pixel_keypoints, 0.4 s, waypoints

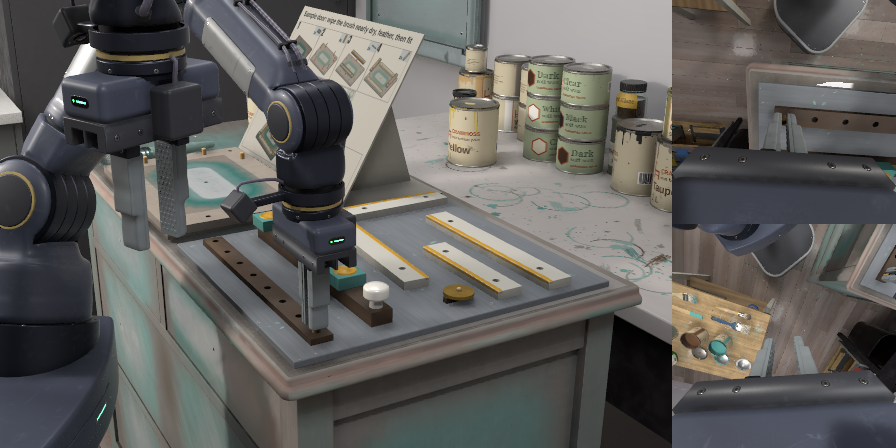R -139 2 701, 0 94 35, 62 -27 73, 26. L -23 100 1007, 2 94 35, -46 -30 84, 6. Base. Camera 480, -1 -94 -35

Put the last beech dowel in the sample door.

R306268501 L473439494472589492479599497 B500500499
